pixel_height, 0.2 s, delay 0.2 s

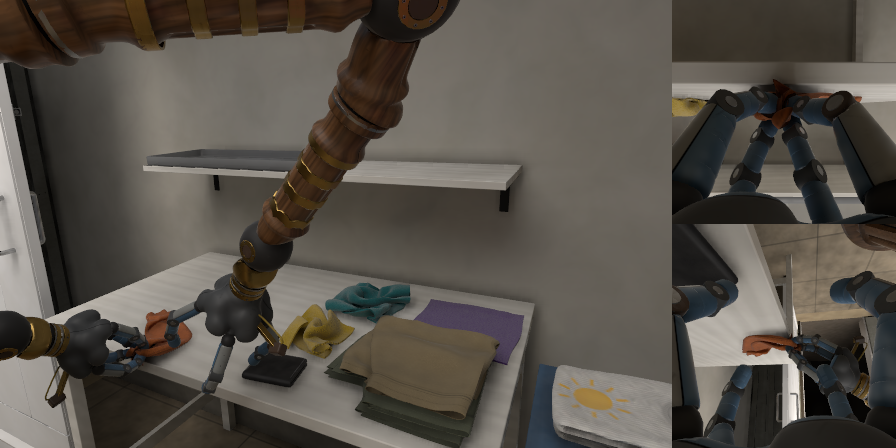R -241 435 764, -45 82 35, -89 -40 -20, 130, tips 0 -75 179, 75 0 179, 0 75 179, -75 0 179. L -464 506 902, 40 53 75, -80 60 0, 11, tips 0 16 179, 20 0 179, 3 -14 181, -8 0 183. Base. Camera 545, -1 25 97, 100 3 0

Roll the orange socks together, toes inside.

R215348109500500500501t500500500i500500500m500500500r500500500 L137329076498497501489t500484491i476500486m497529482r531500481 B500500500
